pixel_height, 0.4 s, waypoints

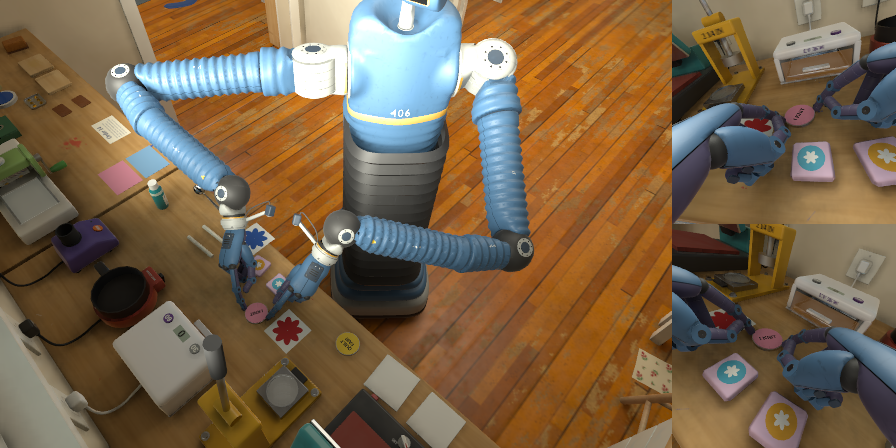R -206 1007 583, 40 88 -25, -46 -5 -89, 0, tips 35 90 107, 28 120 141, 6 30 68, -9 29 62. L -131 1007 552, -46 88 10, 30 5 95, 0, tips 34 -90 106, 28 -120 141, 6 -31 68, -9 -29 62. Camera 1008, 0 80 61, 100 1 0

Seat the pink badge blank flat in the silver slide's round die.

R256277031500499500500t500500500i502496502m500500500r500500500 L284288031500501500500t500500500i503504501m500500500r500500500
